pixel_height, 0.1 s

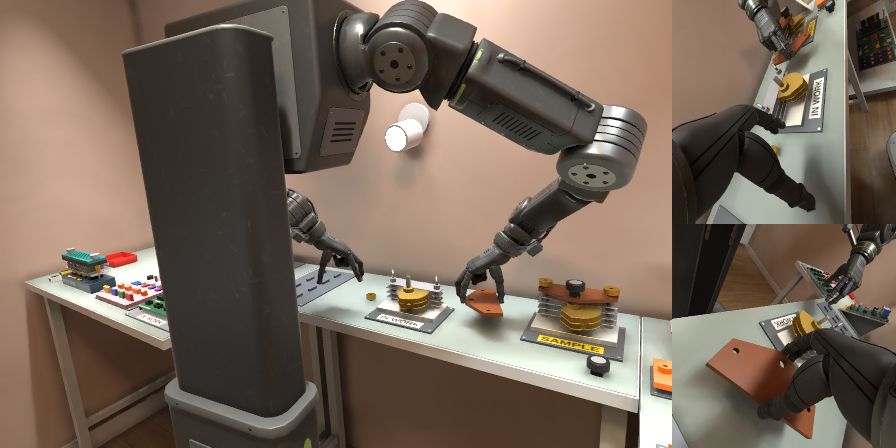R 295 364 840, -1 100 0, -97 -1 25, 65, tips 13 2 106, 20 80 106, 6 80 105, -8 36 47, -18 35 43. L -16 333 942, 0 100 0, -100 0 -6, 81, tips 12 10 103, 20 -87 105, 5 -89 106, -8 -34 55, -18 -33 50. Base. Camera 425, -2 20 98, 100 8 0

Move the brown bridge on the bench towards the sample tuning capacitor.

R481315019500485499485t501515500i500492501m500493500r500500500l501500501 L339278092500500500500t500500500i500498499m500500500l500500500 B500500500
